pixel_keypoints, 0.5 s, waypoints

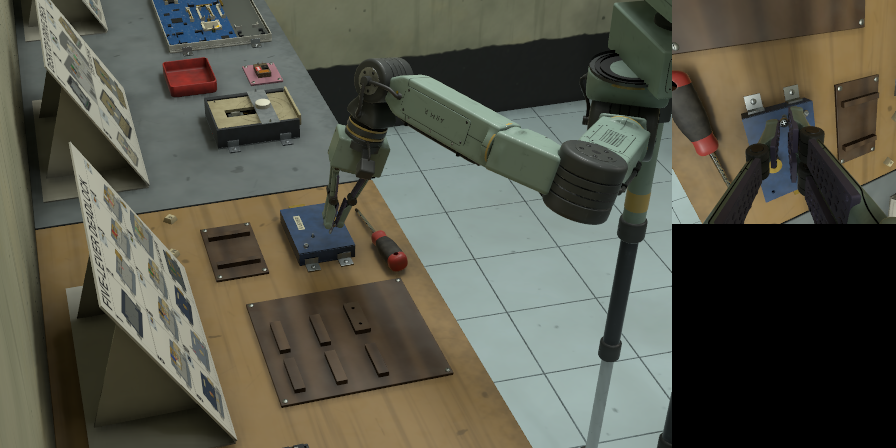R -1 -14 1819, -30 84 46, -95 -21 -24, 8. Base. Camera 1063, -1 -84 -55

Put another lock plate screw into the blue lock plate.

R497351550497443552484443554
